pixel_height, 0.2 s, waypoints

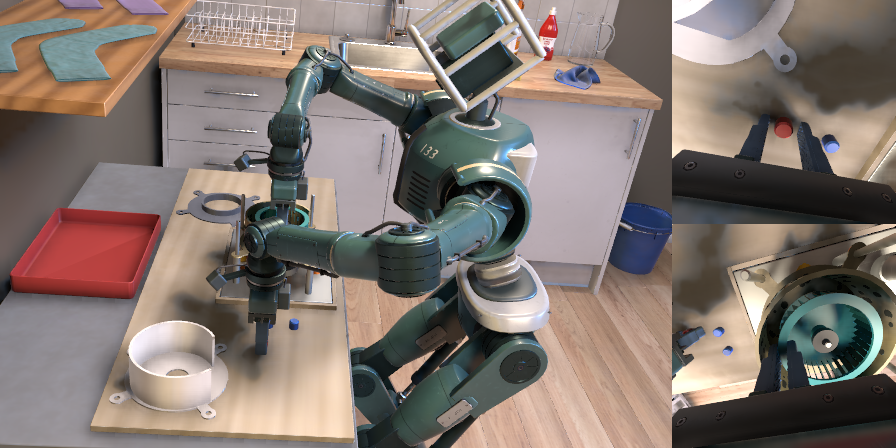R -46 655 1244, 0 100 0, -3 0 100, 9. L -59 773 1044, 1 100 0, -3 0 100, 36. Base. Camera 800, 4 45 89, 100 -9 0

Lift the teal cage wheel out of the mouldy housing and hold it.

R280226153500500500491 L261339027500500500500 B500500500
